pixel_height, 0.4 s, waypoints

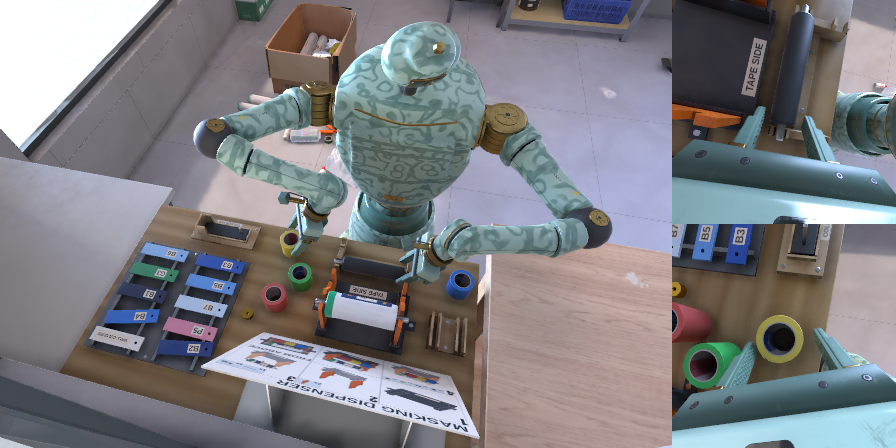R -141 919 591, -48 87 -7, -15 0 99, 80. L 143 916 486, -48 87 12, 24 0 97, 52. Base. Camera 956, -3 82 57, 100 3 0

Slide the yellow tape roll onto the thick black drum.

R290243010499500499500 L397273020500500500500 B500500500
